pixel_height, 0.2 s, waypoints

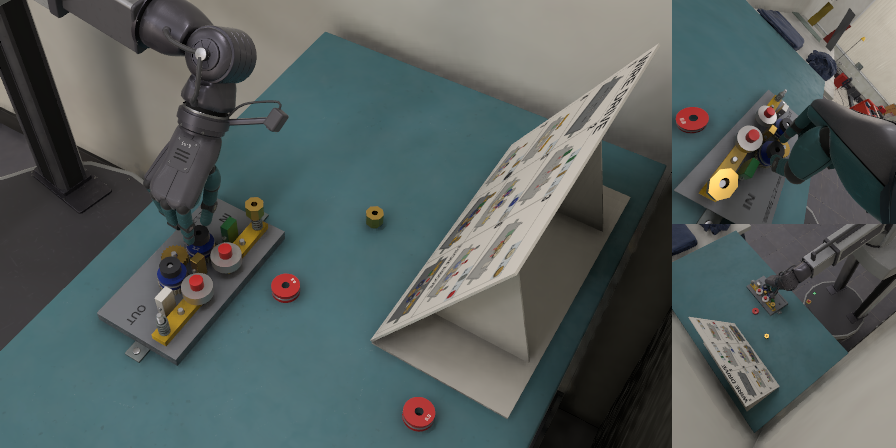R -176 820 666, 0 100 0, -50 0 -87, 5, tips 15 29 122, 15 66 123, 7 33 70, -8 29 65, -17 31 56. Base. Camera 890, 1 77 63, 100 -1 0

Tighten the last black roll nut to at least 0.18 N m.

R196226070500414499506t500496500i500504500m500501509r499501506l500500509 B499500500
